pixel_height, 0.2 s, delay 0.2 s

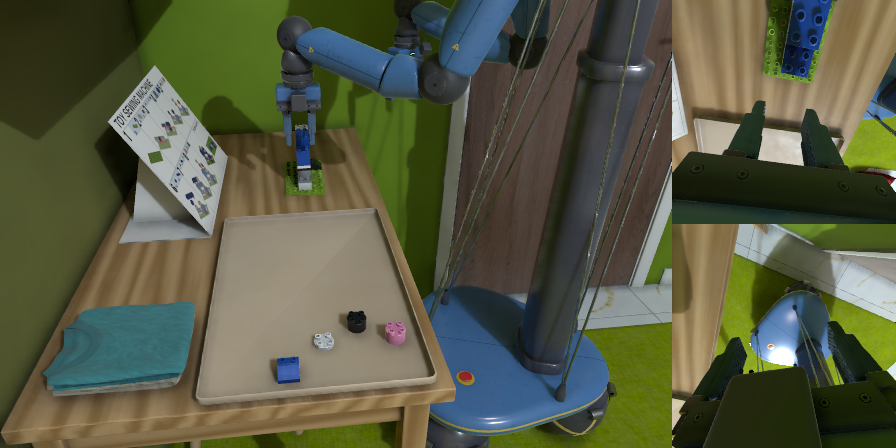R 182 416 1414, 0 100 -1, 78 0 62, 94. L -88 425 1094, 0 100 0, 100 0 9, 41. Base. Camera 574, -1 51 86, 100 2 0

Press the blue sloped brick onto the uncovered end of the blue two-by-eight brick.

R402091158 L297159138500499500500 B500500500
